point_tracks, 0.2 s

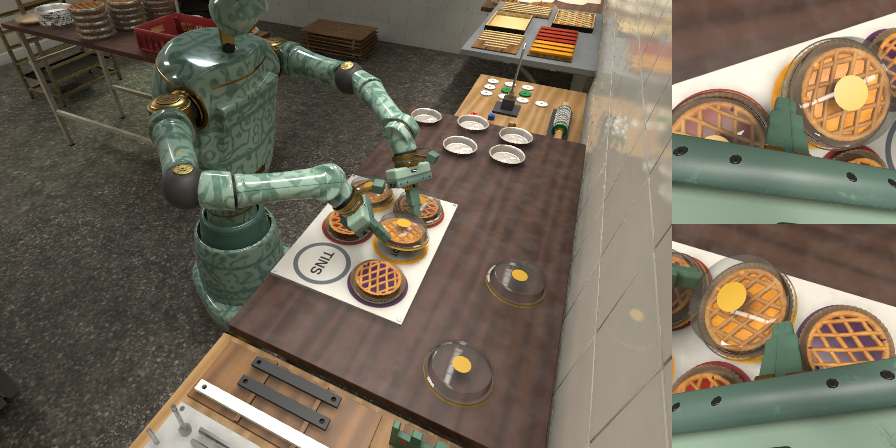R 117 29 1024, 66 57 48, 6 60 -80, 0. L 208 -33 1118, 21 97 16, -87 26 -43, 0. Base. Camera 790, 0 -75 -66
0: (351.7, 205.3, 0.966)
1: (383.3, 232.6, 1.032)
2: (384.6, 237.8, 1.016)
10: (406.3, 165.2, 1.099)
11: (411.5, 211.5, 1.114)
12: (417.6, 209.6, 1.123)
base: (0.000, 0.000, 0.000)

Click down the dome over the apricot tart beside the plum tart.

0: (352.3, 205.3, 0.969)
1: (383.9, 232.1, 1.035)
2: (385.3, 237.3, 1.019)
10: (405.8, 164.5, 1.097)
11: (410.7, 211.0, 1.111)
12: (416.8, 209.2, 1.119)
